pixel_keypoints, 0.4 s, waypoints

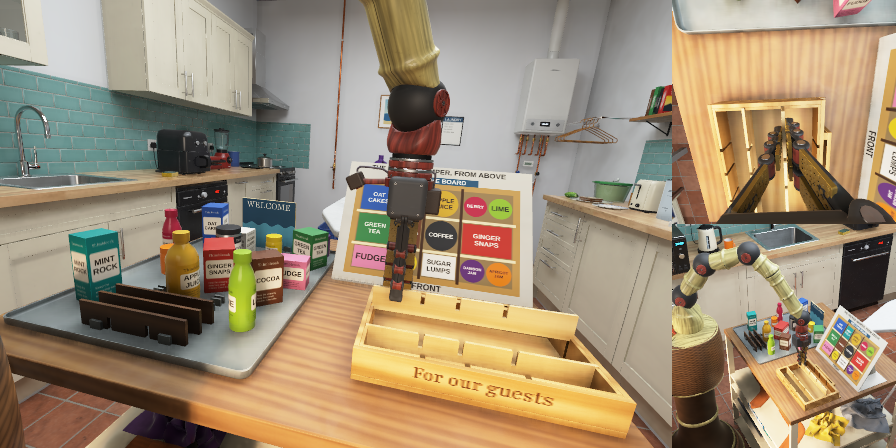R 97 103 510, -6 97 23, 23 -21 95, 4. Base. Camera 288, 7 -97 -22

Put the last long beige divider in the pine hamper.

R568491499559604503560596494 B500500500
